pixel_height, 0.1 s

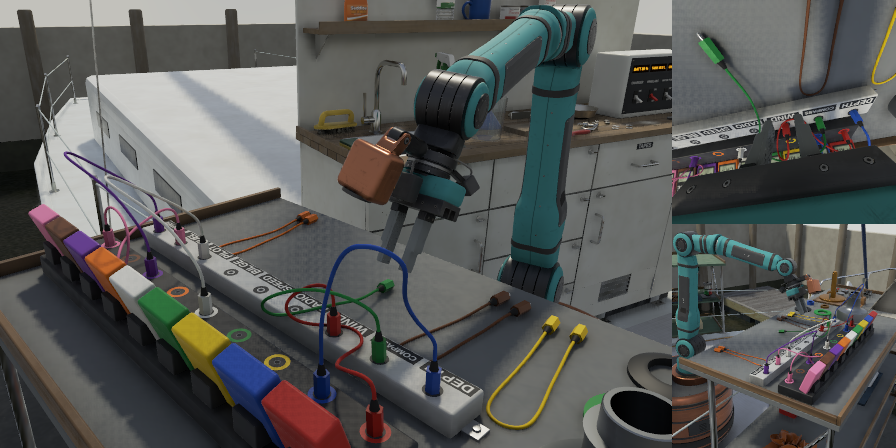R 84 327 691, -33 89 -32, 70 0 -71, 28. Camera 436, 0 37 93, 100 0 0

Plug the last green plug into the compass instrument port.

R390249109518493483500
